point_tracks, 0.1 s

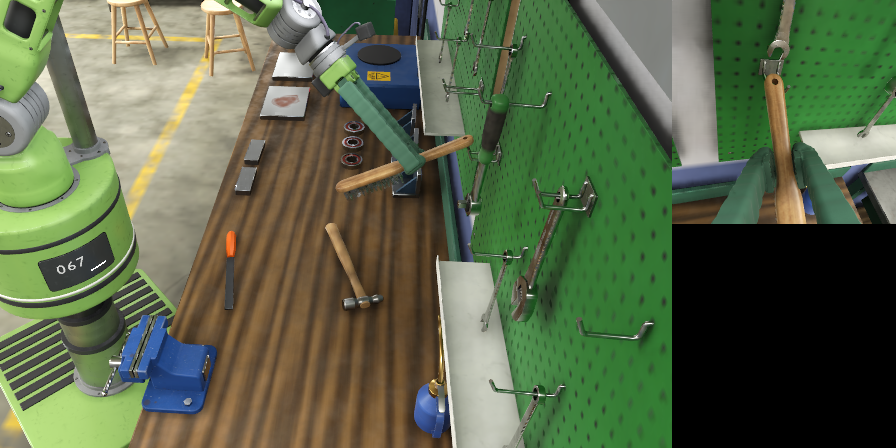R 138 -121 1062, 66 73 15, -20 37 -91, 20. Camera 1093, 0 -76 -66
0: (367.8, 106.4, 1.043)
1: (411.8, 153.9, 1.080)
2: (410.0, 159.7, 1.044)

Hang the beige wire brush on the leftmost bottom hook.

0: (368.9, 111.2, 1.050)
1: (412.5, 159.4, 1.077)
2: (411.6, 162.4, 1.059)
